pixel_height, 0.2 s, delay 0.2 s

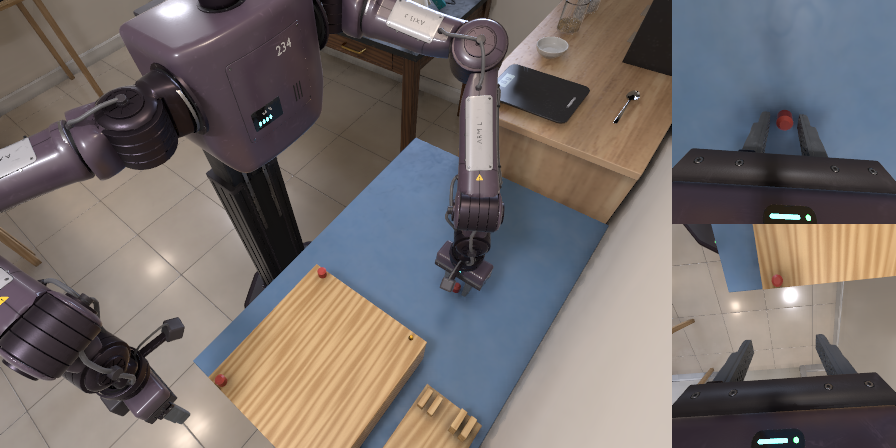R -354 681 164, 0 100 0, 76 0 -65, 78. L 194 884 446, 0 100 0, -76 0 65, 34. Base. Camera 901, -8 80 59, 99 10 0

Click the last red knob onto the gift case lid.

R165397219500500500503 L456285016 B500500500
